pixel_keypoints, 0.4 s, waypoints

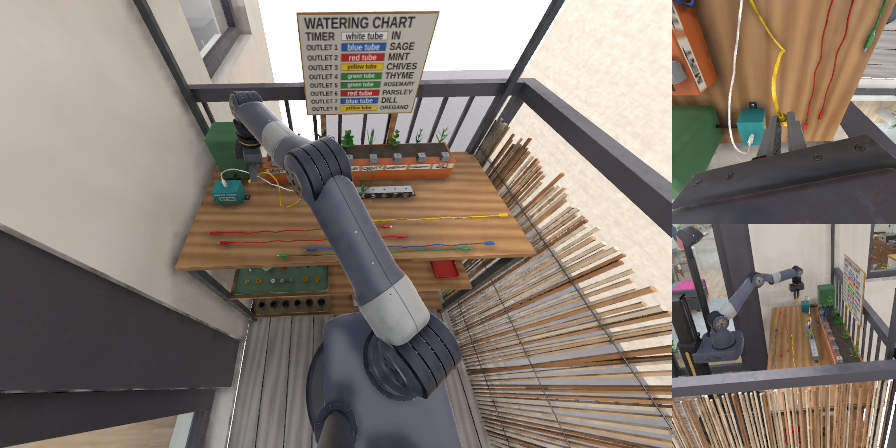R -274 -158 740, -21 63 75, 36 76 -54, 12. Base. Camera 697, 0 -58 -81

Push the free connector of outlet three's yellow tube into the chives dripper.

R443330430452382449455387458 B500500500
